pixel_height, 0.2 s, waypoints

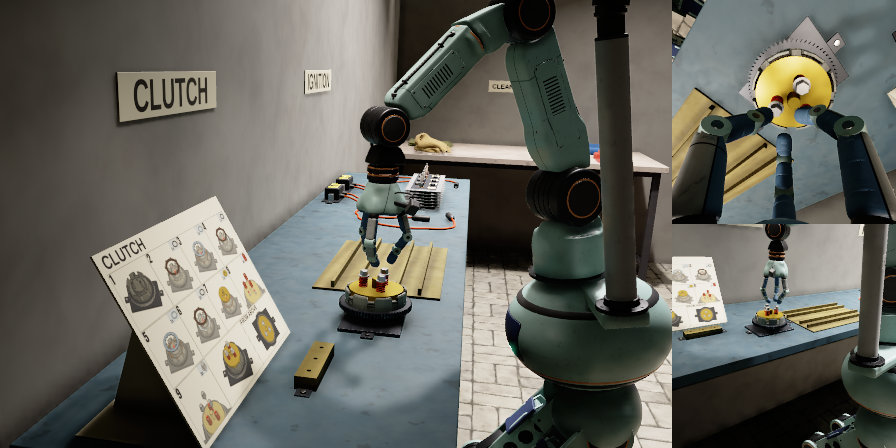R 95 360 1219, 1 100 0, -100 1 -8, 27, tips 0 -21 147, 19 11 147, -18 11 147. Base. Camera 476, 1 24 97, 100 -3 0

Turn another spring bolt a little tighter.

R375256116500482500500t500500500i500500500m500501500
